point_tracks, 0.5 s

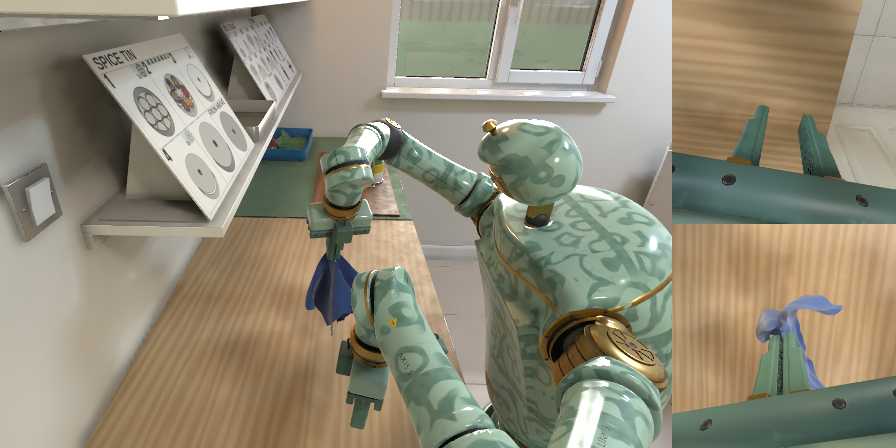R -5 56 843, -11 68 72, 97 -8 22, 2. L 36 274 635, -12 86 49, -18 47 -86, 31. Base. Camera 676, 2 -88 -47
0: (339.5, 208.4, 0.756)
1: (326.9, 251.8, 0.840)
2: (337.7, 250.8, 0.845)
10: (372.4, 349.6, 0.576)
11: (357.0, 422.3, 0.613)
12: (361.4, 393.3, 0.657)
base: (0.000, 0.000, 0.000)

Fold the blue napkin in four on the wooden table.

0: (334.1, 204.5, 0.769)
1: (327.8, 249.9, 0.852)
2: (338.7, 250.1, 0.852)
10: (372.3, 349.7, 0.576)
11: (357.0, 422.4, 0.613)
12: (361.4, 393.4, 0.657)
